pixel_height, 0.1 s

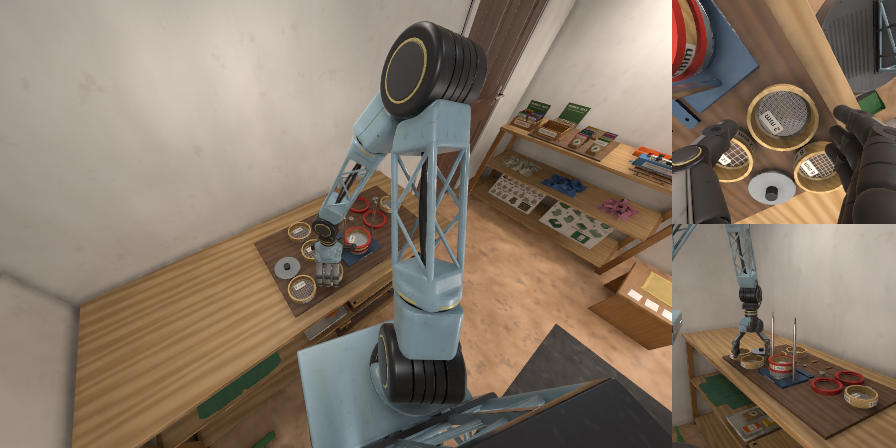R -27 803 487, 0 100 0, -6 0 -100, 126, tips 0 -76 176, 30 73 178, 0 74 178, -30 74 178. Head -17 48. Camera 884, 0 74 67, 100 0 0

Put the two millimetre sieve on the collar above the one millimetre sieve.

R329267067500500500501t500500500i500500500m500500500r500500501
